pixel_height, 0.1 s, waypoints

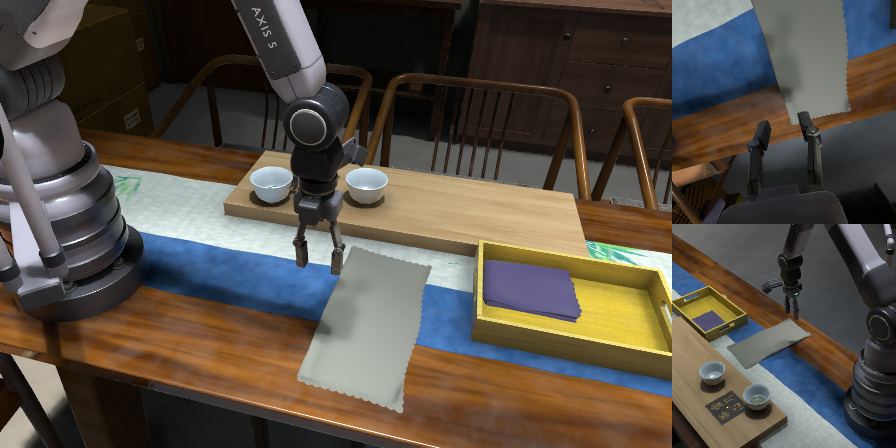R -14 416 486, 1 100 0, 95 -1 -31, 36. Camera 561, 1 59 80, 100 -2 0

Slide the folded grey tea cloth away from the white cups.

R307248148501500501500
